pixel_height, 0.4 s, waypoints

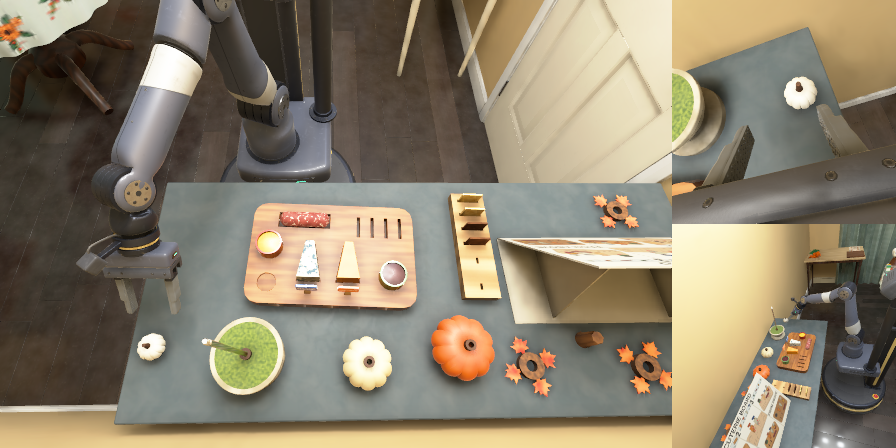R -317 636 123, -1 75 -66, -100 0 1, 68. Base. Camera 734, 2 91 41, 100 -2 0

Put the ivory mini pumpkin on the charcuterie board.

R140320083499506501500 B500500500
